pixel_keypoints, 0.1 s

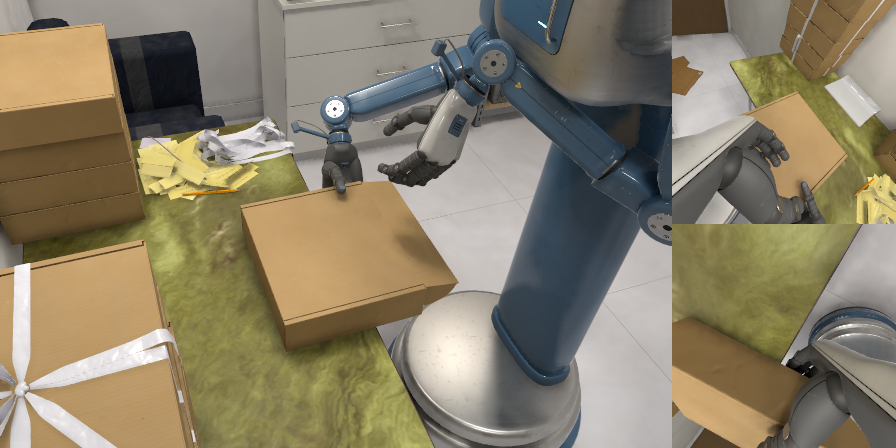R 10 -32 1475, 13 65 -75, -3 76 65, 121, tips 21 -4 176, 30 137 178, 6 137 178, -18 138 173, -39 137 151. L 114 -158 1276, -65 14 74, 8 -96 26, 65, tips 21 -23 176, 30 -109 178, 6 -109 178, -18 -110 173, -39 -113 155. Camera 1019, 3 -73 -68

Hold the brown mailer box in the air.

R497437498504444496502513500t500500500i500500500m500500500r500500500l500502499 L596367499553358500550418499t500500500i500500500m500500500r500500500l500500500
